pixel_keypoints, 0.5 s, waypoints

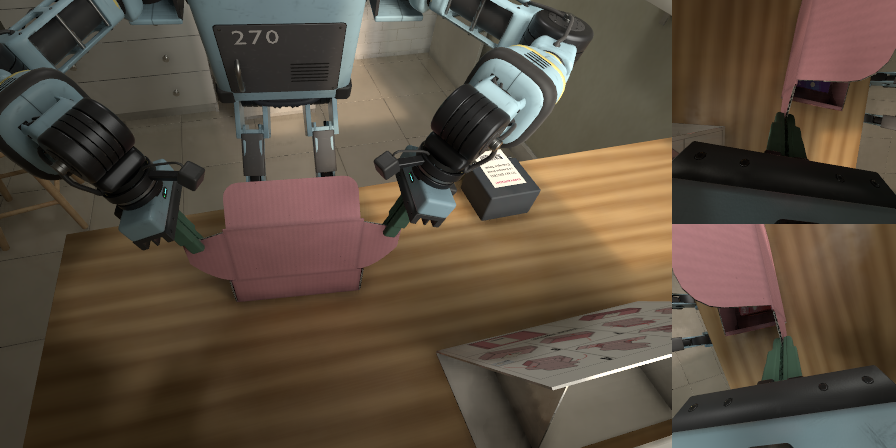R -211 28 610, 30 58 76, 13 76 -63, 2. L 87 5 644, -37 62 69, -13 -77 62, 2. Base. Camera 683, 3 -64 -77

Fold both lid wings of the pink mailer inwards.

R319421548367506520361518526 L581398542545485516551495524 B500500500
